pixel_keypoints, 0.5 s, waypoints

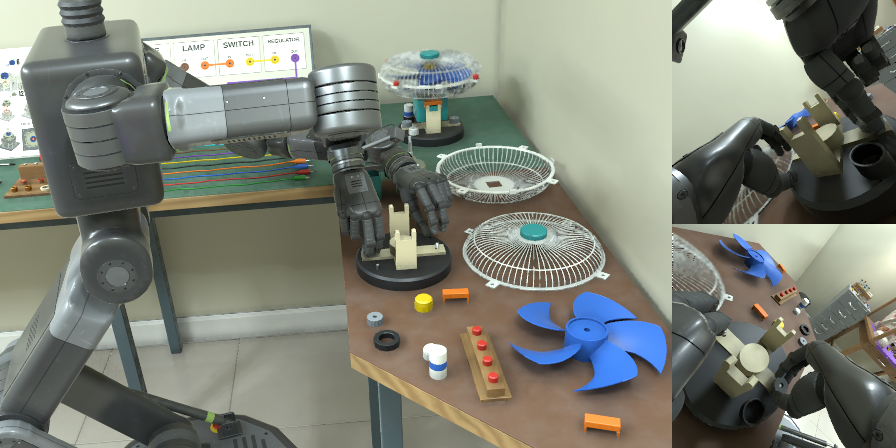R 60 38 1282, 8 88 47, 24 44 -87, 17, tips 14 30 124, 23 61 126, 6 62 126, -10 41 58, -21 40 53. L 179 8 1315, 33 93 -14, -30 24 92, 29, tips 15 -25 124, 24 -69 125, 6 -69 126, -10 -40 66, -21 -39 60. Camera 688, -7 -88 -47

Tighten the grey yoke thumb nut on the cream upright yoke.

R529440500536527493528534507t503521493i499490496m500491496r499501499l500501499 L572421503587516509602505498t498516501i500500500m500500500r500500499l500500500
